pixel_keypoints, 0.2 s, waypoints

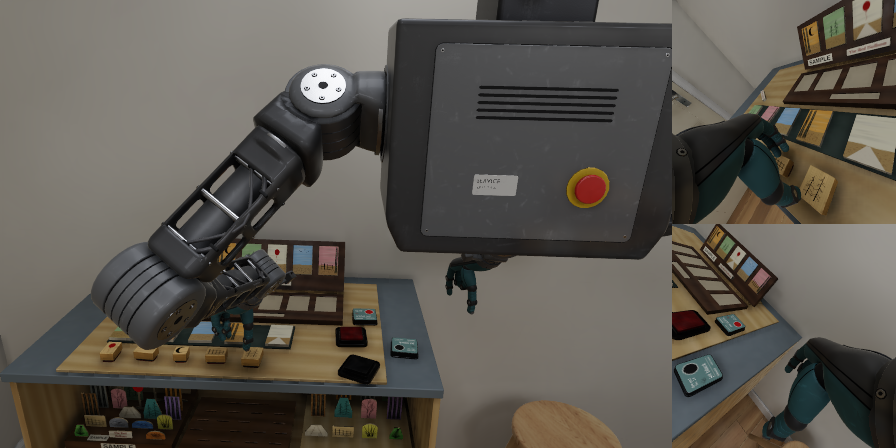R 296 179 1123, -3 95 31, -30 -31 90, 53, tips 15 0 124, 15 93 125, 6 44 74, -10 40 66. L -223 256 1040, -2 95 32, 80 21 -57, 52, tips 15 -13 124, 24 -80 125, 7 -80 125, -10 -40 66. Base. Camera 652, 2 -95 -33

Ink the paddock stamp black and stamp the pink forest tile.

R628540500631621497613599503t500500500i500500500m500500499r500500500 L388598499397684490384659509t500500500i500500500m500500500r500500500 B500500500
